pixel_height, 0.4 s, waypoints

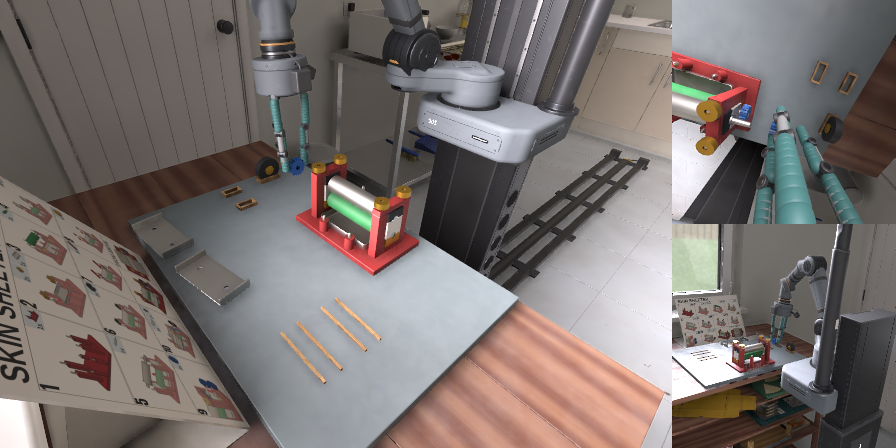R -83 355 698, 8 99 -10, -97 5 -22, 39. Base. Camera 467, 2 60 80, 100 -3 0

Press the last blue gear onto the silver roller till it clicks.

R303161109500499499489
